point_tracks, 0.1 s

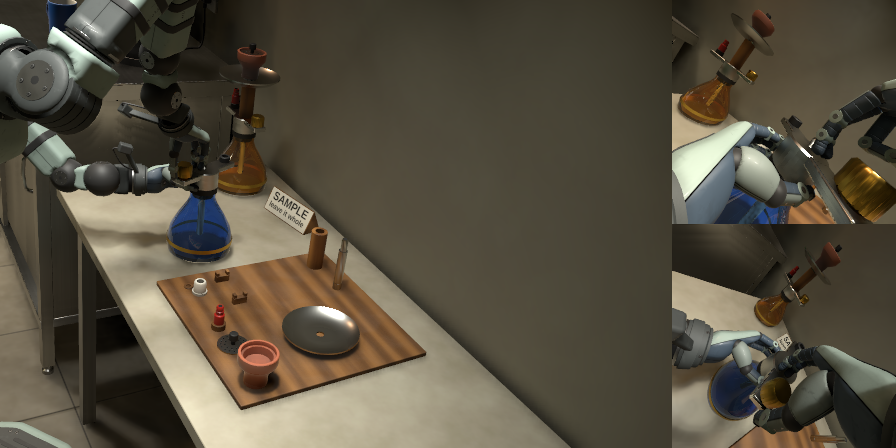R -293 -108 1466, -15 87 47, 49 -35 80, 56, tips 13 4 104, 20 73 106, 5 73 105, -8 33 55. L -272 -85 1533, 90 31 -29, -40 38 -83, 50, tips 14 -5 104, 18 -68 105, 5 -68 105, -9 -66 102. Base. Camera 834, 15 -87 -46
0: (188.8, 110.3, 1.410)
1: (172.4, 173.7, 1.436)
2: (197.7, 162.5, 1.497)
3: (0.013, 0.004, 0.104)
4: (0.020, 0.073, 0.106)
5: (0.005, 0.073, 0.105)
6: (-0.008, 0.033, 0.055)
10: (153.3, 164.6, 1.568)
11: (192.6, 187.3, 1.504)
12: (211.4, 175.6, 1.562)
13: (0.014, -0.005, 0.104)
14: (0.018, -0.068, 0.105)
15: (0.005, -0.068, 0.105)
16: (-0.009, -0.066, 0.102)
base: (0.000, 0.000, 0.000)

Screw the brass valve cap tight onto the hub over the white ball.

0: (189.2, 110.5, 1.412)
1: (177.8, 175.5, 1.434)
2: (192.8, 161.0, 1.501)
5: (0.005, 0.074, 0.105)
10: (153.7, 166.0, 1.572)
11: (195.2, 187.7, 1.515)
12: (209.8, 178.8, 1.561)
13: (0.015, -0.043, 0.096)
14: (0.016, -0.050, 0.102)
15: (0.004, -0.058, 0.103)
16: (-0.009, -0.061, 0.102)
